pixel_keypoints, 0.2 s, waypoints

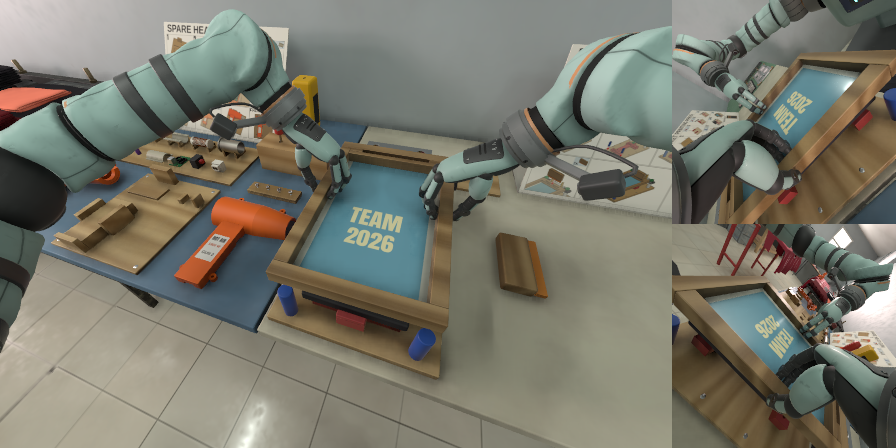R 159 -17 370, 4 66 75, -94 -22 25, 15, tips 13 26 104, 19 53 105, 5 53 106. L -21 -58 416, 3 66 75, -94 -23 24, 15, tips 13 -26 104, 20 -54 105, 5 -54 105. Base. Head 4 32. Camera 1252, -2 -68 -73

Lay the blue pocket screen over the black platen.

R640371500616486504601481495t501515495i499494498m500491497 L482340504483444499493449507t501485495i499508497m500507497 B500500500 E501500
